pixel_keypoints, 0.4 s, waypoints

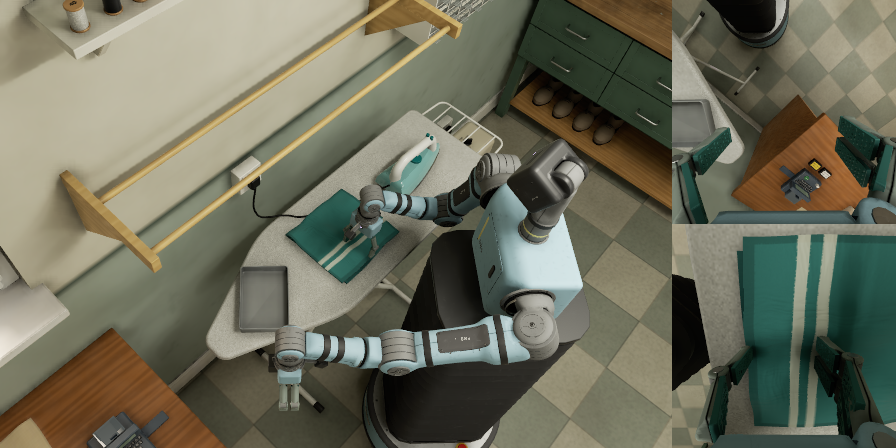R 75 61 1949, -10 57 82, -73 -60 32, 78. L -113 374 1532, -7 54 84, 4 84 -54, 120. Camera 2571, 7 -54 -84

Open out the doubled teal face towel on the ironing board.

R528498505 L453705500
